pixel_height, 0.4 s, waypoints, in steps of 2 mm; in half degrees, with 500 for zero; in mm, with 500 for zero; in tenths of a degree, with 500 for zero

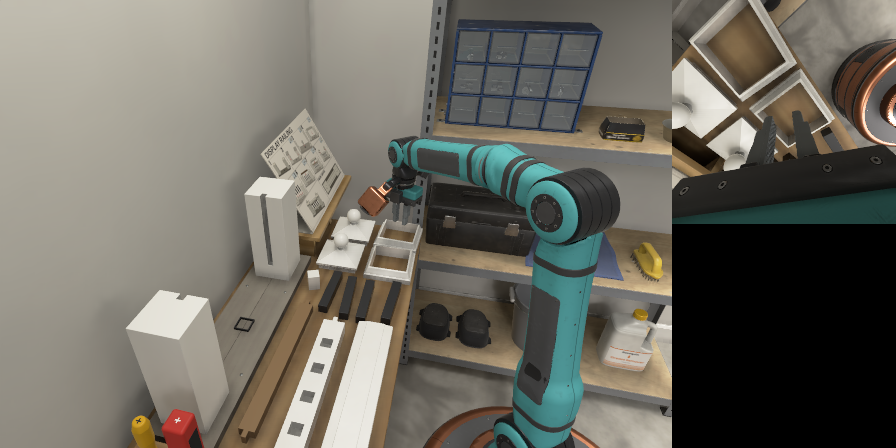R 190 744 1172, -1 100 0, 77 0 -64, 22. Base. Camera 1637, -1 54 84, 100 1 0

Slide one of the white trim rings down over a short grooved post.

R416219418500462500500 B500500500
